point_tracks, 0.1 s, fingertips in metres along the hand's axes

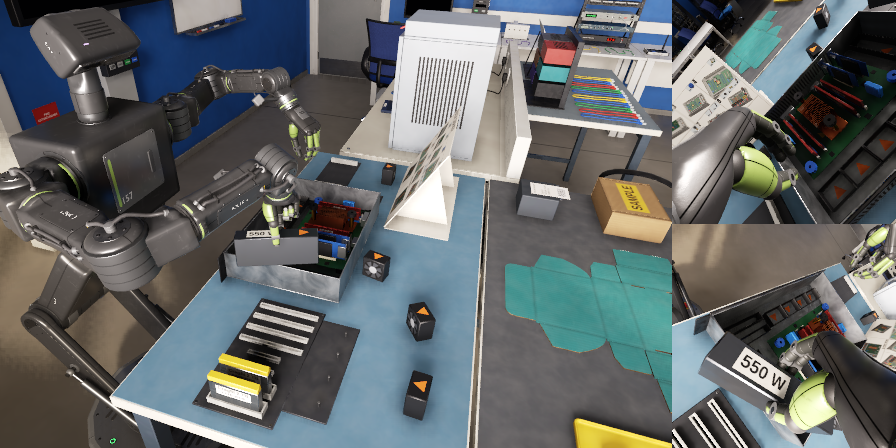R -133 25 979, 1 90 44, -9 -43 90, 34, tips 15 22 124, 24 71 125, 6 71 126, -10 43 56, -22 42 51. L -96 -205 1299, -2 83 55, -84 -32 44, 13, tips 15 -33 125, 24 -61 125, 7 -61 125, -10 -40 66, -22 -39 60. Base. Camera 745, 3 -83 -56
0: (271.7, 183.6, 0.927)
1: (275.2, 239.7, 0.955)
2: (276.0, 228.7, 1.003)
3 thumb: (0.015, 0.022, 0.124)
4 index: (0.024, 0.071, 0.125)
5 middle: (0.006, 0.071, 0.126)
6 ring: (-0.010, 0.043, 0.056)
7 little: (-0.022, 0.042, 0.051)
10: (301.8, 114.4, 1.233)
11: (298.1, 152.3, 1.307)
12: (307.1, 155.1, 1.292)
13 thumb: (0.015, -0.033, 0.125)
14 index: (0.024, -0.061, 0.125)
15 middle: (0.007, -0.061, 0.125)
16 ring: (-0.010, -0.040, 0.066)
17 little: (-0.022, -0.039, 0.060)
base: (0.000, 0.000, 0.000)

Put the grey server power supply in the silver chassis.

0: (291.6, 176.7, 0.956)
1: (291.3, 230.3, 0.988)
2: (295.4, 223.2, 1.023)
3 thumb: (0.018, 0.054, 0.113)
4 index: (0.022, 0.054, 0.121)
5 middle: (0.005, 0.054, 0.119)
10: (301.7, 114.2, 1.233)
11: (298.1, 152.2, 1.306)
12: (307.1, 154.9, 1.292)
13 thumb: (0.014, -0.033, 0.125)
16 ring: (-0.010, -0.041, 0.065)
17 little: (-0.021, -0.039, 0.060)
